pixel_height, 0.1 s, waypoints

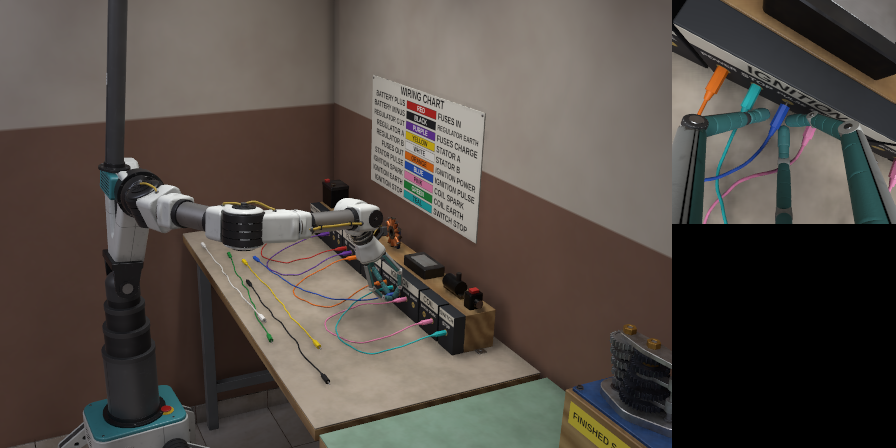R 160 945 1995, 40 90 16, 36 0 -93, 16, tips 0 -26 199, 7 4 199, -7 4 199. Base. Camera 997, 0 34 94, 100 0 0

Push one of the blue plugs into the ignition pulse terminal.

R386294052493518514491t500505500i496497500m504498500 B500500500
